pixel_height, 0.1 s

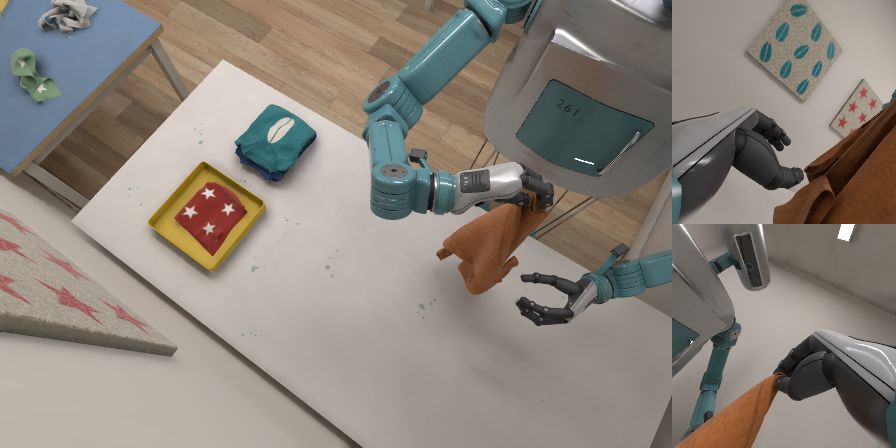R 277 628 266, 81 58 -11, 58 -81 1, 0, tips 15 43 123, 20 55 125, 5 54 124. L 341 880 175, -95 2 31, 30 26 92, 39, tips 15 -20 124, 21 -73 126, 4 -74 126. Base. Camera 1196, -4 94 35, 100 5 0

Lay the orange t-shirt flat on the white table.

R534198567t503514494i500489496m500497499 L524287318499499502499t500499500i500500500m500499500
